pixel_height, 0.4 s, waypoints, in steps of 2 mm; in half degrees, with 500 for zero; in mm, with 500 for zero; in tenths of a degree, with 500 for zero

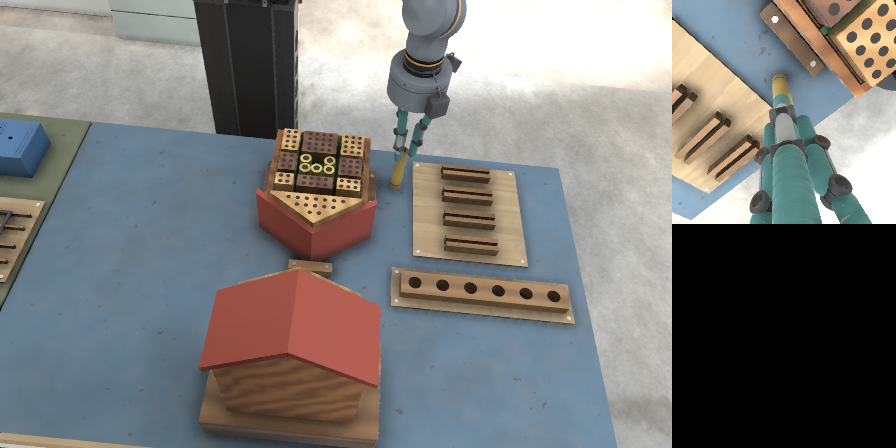R 173 751 713, 1 100 0, -100 1 8, 19. Base. Camera 1666, 5 81 58, 100 -6 0

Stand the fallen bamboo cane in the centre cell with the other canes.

R403114503500500500490
